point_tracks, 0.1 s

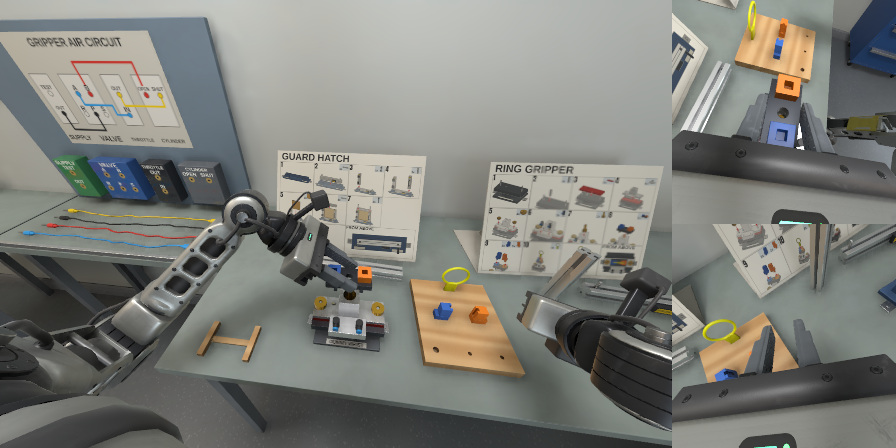R 362 142 388, 41 3 91, 86 31 -40, 24. L 25 93 413, 77 54 33, -9 61 -79, 40. Base. Head 22 38. Camera 494, 0 -79 -61
0: (586.7, 334.1, 0.278)
1: (528.7, 299.2, 0.397)
2: (560.5, 310.9, 0.379)
10: (294.2, 239.7, 0.374)
11: (347.6, 287.0, 0.389)
12: (349.1, 261.4, 0.436)
base: (0.000, 0.000, 0.000)
head: (0.393, 0.658)

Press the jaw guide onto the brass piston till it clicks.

0: (586.9, 334.2, 0.278)
1: (528.7, 299.2, 0.396)
2: (560.6, 310.8, 0.379)
10: (297.2, 246.8, 0.383)
11: (349.3, 291.0, 0.401)
12: (350.9, 269.7, 0.440)
